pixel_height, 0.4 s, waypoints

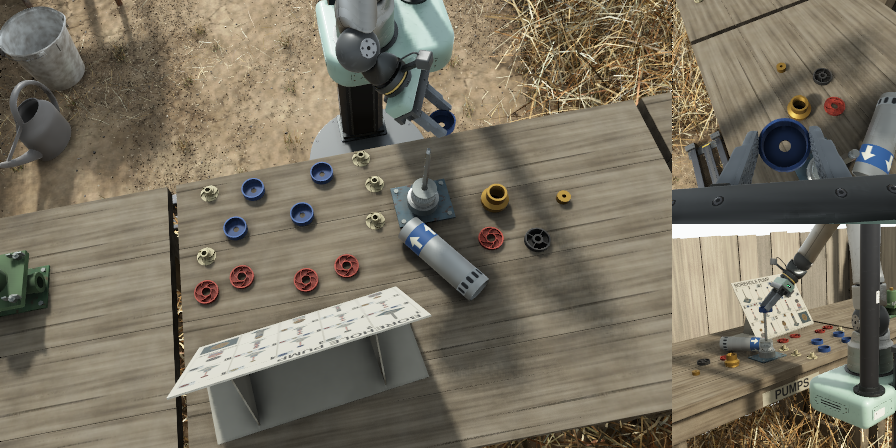R 134 900 671, 69 71 -17, -24 0 -97, 50. Base. Camera 1124, -7 89 45, 100 8 0

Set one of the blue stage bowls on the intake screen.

R430135247500513500484 B500500500
